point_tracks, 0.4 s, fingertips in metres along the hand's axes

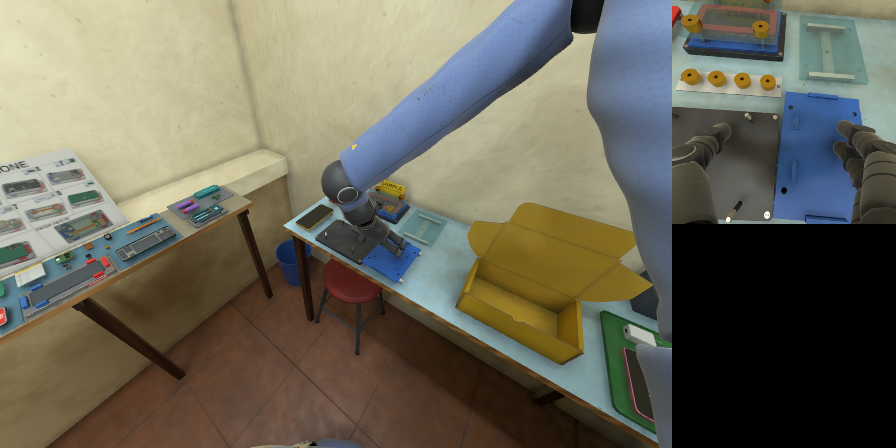R 144 56 760, 35 36 87, 79 38 -48, 138, tips 0 -81 177, 15 79 178, -15 79 178. Base. Camera 579, 0 -76 -64
0: (369.8, 227.4, 0.656)
1: (357.8, 230.3, 0.798)
2: (399.1, 249.7, 0.722)
3 thumb: (0.000, -0.081, 0.177)
4 index: (0.015, 0.079, 0.178)
5 middle: (-0.015, 0.079, 0.178)
base: (0.000, 0.000, 0.000)

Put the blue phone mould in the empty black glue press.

0: (375.4, 230.3, 0.648)
1: (362.2, 232.5, 0.790)
2: (404.5, 252.6, 0.714)
4 index: (0.015, 0.079, 0.179)
5 middle: (-0.015, 0.080, 0.177)
